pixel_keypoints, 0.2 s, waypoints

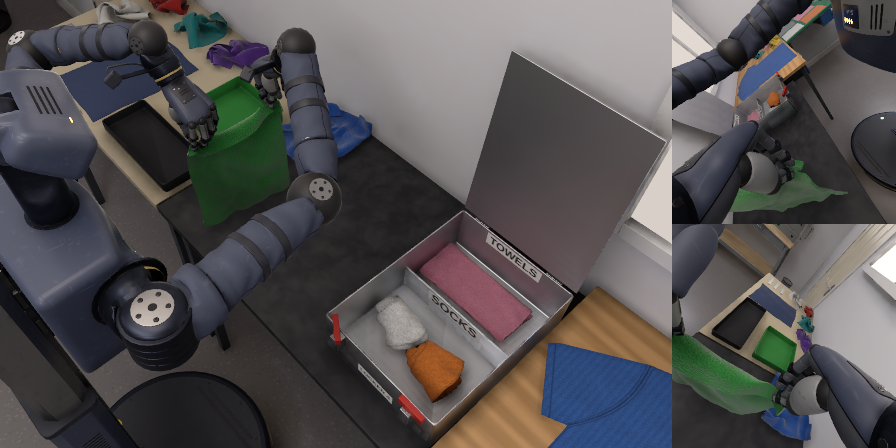R -147 -272 1388, 1 61 79, -60 -63 49, 0, tips 16 38 126, 20 54 126, 4 52 126, -12 47 122, -28 49 109. L -292 -167 1310, 1 61 79, -71 -55 44, 0, tips 13 -38 125, 21 -50 126, 5 -50 126, -12 -47 122, -27 -49 109. Base. Camera 2062, -1 -61 -79

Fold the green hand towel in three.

R427248500435318500430311500t504536482i499480491m501490495r500500500l500500500 L347312500356375500362382500t505468485i497519491m499509494r500499500l500500500 B500500500
